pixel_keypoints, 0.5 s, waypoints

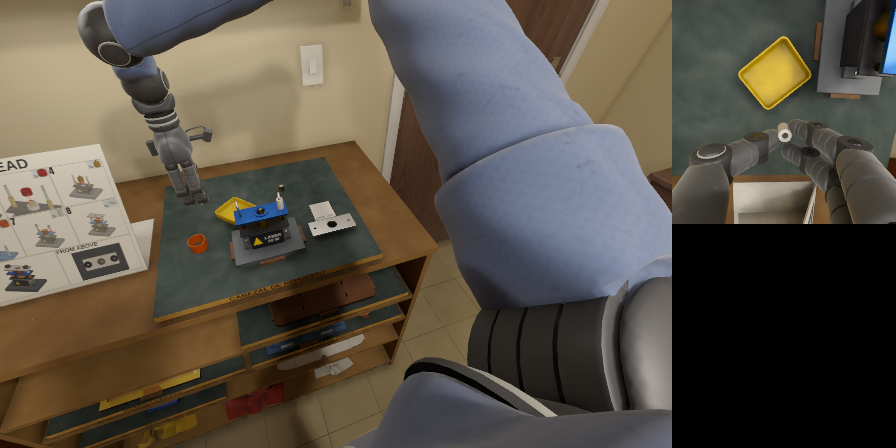R -349 -73 735, 6 75 66, 33 61 -72, 4, tips 0 -15 176, 15 14 179, -15 8 177. Base. Camera 588, 0 -71 -70

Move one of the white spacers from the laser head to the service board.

R343419584361473572361479581t500504499i500494498m500499500 B500500500
